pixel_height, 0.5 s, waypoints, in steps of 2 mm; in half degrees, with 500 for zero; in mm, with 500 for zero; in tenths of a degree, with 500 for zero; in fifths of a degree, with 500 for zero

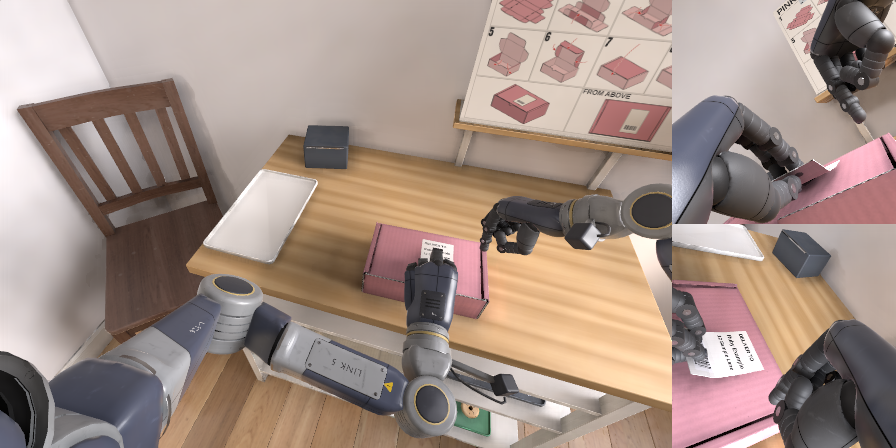R 273 453 379, -27 96 4, -50 -17 85, 0, tips 21 44 80, 17 48 124, 6 43 75, -10 41 66, -22 39 60. L 181 470 347, 23 50 83, -6 86 -50, 0, tips 15 -39 123, 24 -49 125, 6 -51 124, -10 -43 56, -22 -42 51. Base. Head 12 46. Camera 1337, 0 72 69, 100 0 0

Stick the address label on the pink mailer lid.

R460245440500500500500t501500499i500500500m500500500r500500500l500500501 L437266433t501491497i498505498m500504498r500501500l501501501
